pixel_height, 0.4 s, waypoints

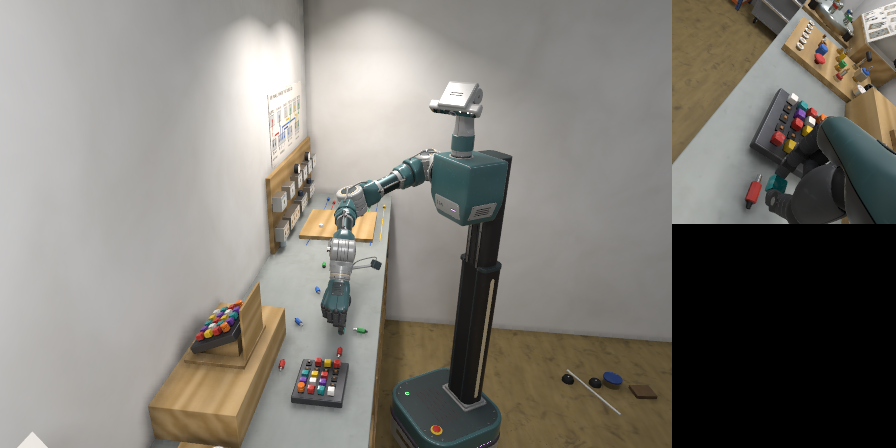R 13 777 1083, 0 100 0, -18 0 -98, 5, tips 16 32 124, 16 59 126, 7 45 63, -10 43 56, -22 41 51. Base. Camera 866, 0 39 92, 100 0 0

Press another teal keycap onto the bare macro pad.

R341331080500498501495t502518494i503482493m500500501r500500500l500500500 B500500500
